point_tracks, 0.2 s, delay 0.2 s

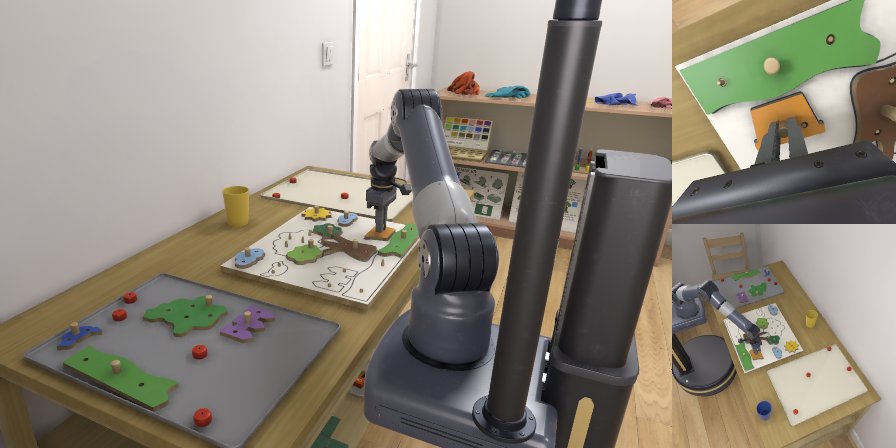R 133 8 1483, 0 92 39, -47 34 -81, 13. Base. Camera 1449, 1 -92 -39
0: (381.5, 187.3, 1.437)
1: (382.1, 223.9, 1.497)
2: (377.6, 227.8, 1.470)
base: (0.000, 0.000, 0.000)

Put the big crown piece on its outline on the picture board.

0: (381.3, 187.1, 1.437)
1: (382.8, 223.1, 1.501)
2: (376.7, 228.4, 1.464)
